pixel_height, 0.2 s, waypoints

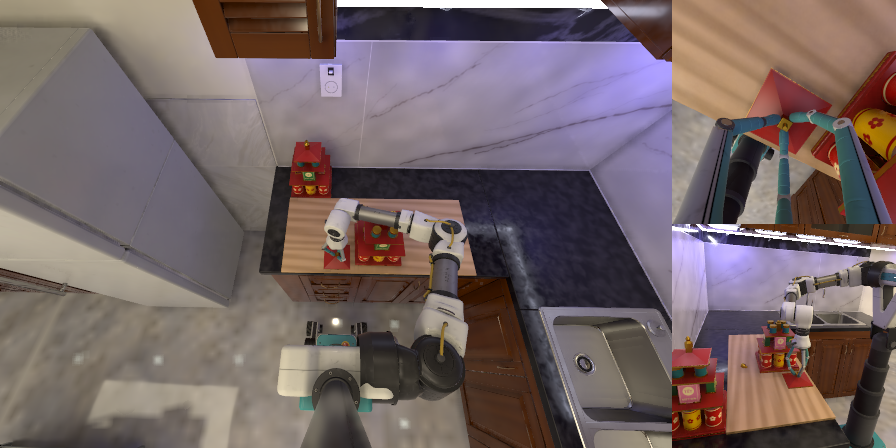R 0 1080 404, -1 100 0, 100 1 -2, 17, tips 0 -12 200, 15 8 200, -14 8 199. Base. Camera 1130, 0 89 46, 100 0 0

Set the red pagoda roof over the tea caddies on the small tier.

R336253050500500500483t500509497i488494496m512494496 B500500500
